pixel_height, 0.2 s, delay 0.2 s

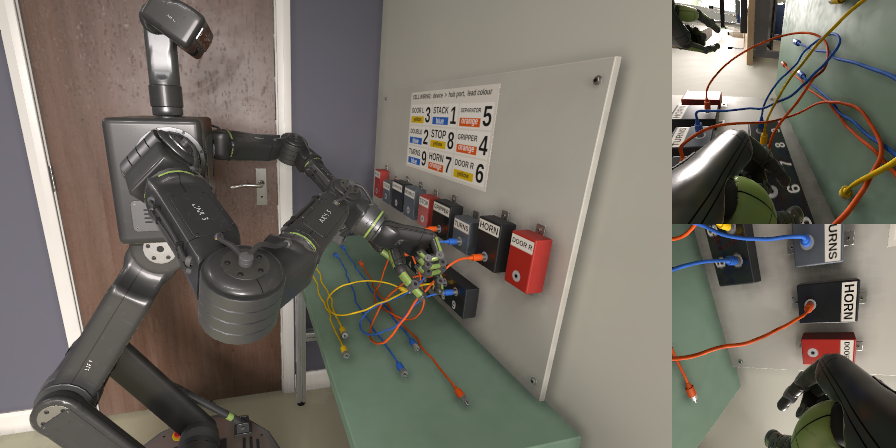R 170 293 585, 35 71 -61, 90 -8 43, 11, tips 15 28 124, 15 65 125, 6 43 75, -10 40 66, -22 39 59. L 183 399 963, 70 71 5, -14 8 99, 12, tips 15 -28 125, 15 -66 125, 7 -44 75, -10 -40 67, -22 -40 59. Base. Camera 497, 1 29 96, 100 -2 0

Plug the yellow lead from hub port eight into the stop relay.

R447330136500526499501t500500500i500500500m500500500r500500500l500500500 L401272066499505499499t500500500i499499500m500500500r500500500l500500500 B500500500
